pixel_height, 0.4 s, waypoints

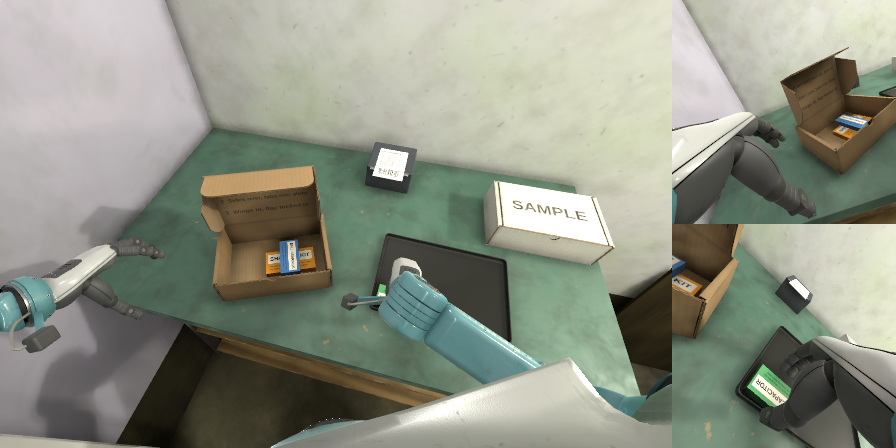R 120 575 267, 0 100 0, 33 0 94, 61, tips 15 10 124, 21 86 126, 4 87 125. L -330 480 247, 38 91 18, -7 22 -97, 90, tips 15 6 124, 21 -100 126, 4 -99 126. Base. Head -15 52. Camera 614, 0 79 62, 100 0 0

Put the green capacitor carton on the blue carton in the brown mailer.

R394294028500500500499t500499500i500500500m500498500 L145281135t500500500i500500500m500500500 B500500500
